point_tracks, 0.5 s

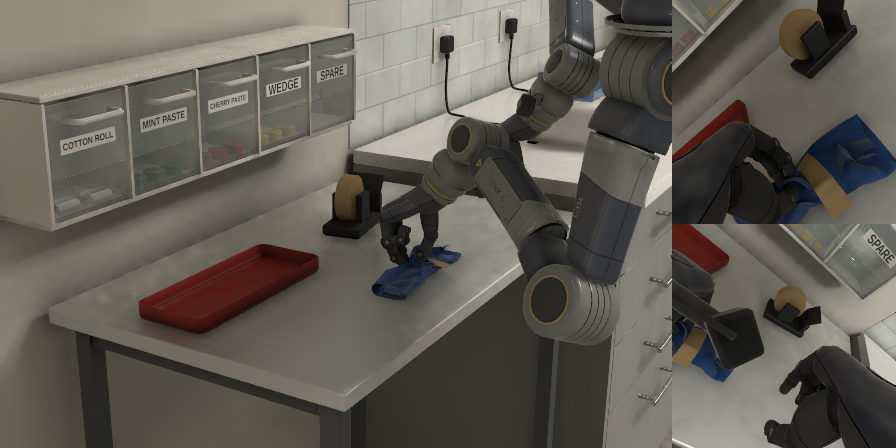R 260 -52 1688, 1 95 32, -82 -17 55, 19, tips 15 23 125, 15 71 126, 6 43 74, -10 40 66, -22 39 60. L 114 56 1609, -1 95 32, 84 18 -51, 5, tips 15 -34 123, 23 -58 124, 6 -51 124, -10 -41 61, -21 -40 55. Base. Camera 1443, -1 -95 -31
0: (497.2, 119.2, 1.650)
1: (505.3, 193.1, 1.677)
2: (483.5, 189.3, 1.699)
3: (0.015, 0.023, 0.125)
4: (0.015, 0.071, 0.126)
5: (0.006, 0.043, 0.074)
6: (-0.010, 0.040, 0.066)
7: (-0.022, 0.039, 0.060)
10: (410.3, 185.2, 1.570)
11: (415.2, 260.7, 1.602)
12: (401.0, 257.5, 1.615)
13: (0.015, -0.034, 0.123)
14: (0.023, -0.058, 0.124)
15: (0.006, -0.051, 0.124)
16: (-0.010, -0.041, 0.061)
17: (-0.021, -0.040, 0.055)
base: (0.000, 0.000, 0.000)

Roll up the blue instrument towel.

0: (496.6, 119.2, 1.650)
1: (504.6, 193.1, 1.677)
2: (483.0, 189.4, 1.699)
4: (0.015, 0.071, 0.125)
7: (-0.021, 0.039, 0.059)
10: (411.1, 185.7, 1.573)
11: (415.3, 260.9, 1.605)
12: (404.1, 258.5, 1.616)
13: (0.016, -0.042, 0.121)
14: (0.022, -0.054, 0.123)
15: (0.006, -0.047, 0.122)
